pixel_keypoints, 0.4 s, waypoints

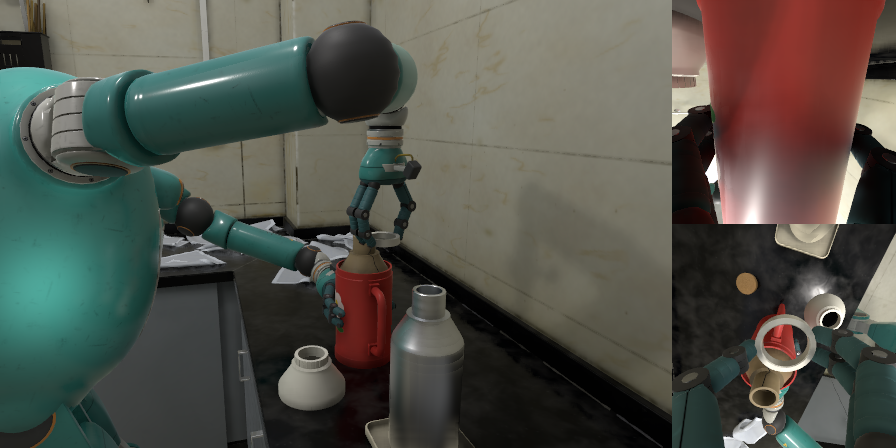R 80 17 794, 0 98 22, -83 12 -54, 50, tips 0 -34 145, 12 34 147, -12 33 146. L 57 171 929, 50 35 -79, 86 -12 50, 103, tips 0 60 146, 12 -60 147, -12 -59 147. Base. Camera 471, 0 -97 -22

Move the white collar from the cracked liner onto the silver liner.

R584427296599553290562557316t500512497i500489498m500490498 L497586500549618496504636504t500464499i500531500m500530500 B500500500
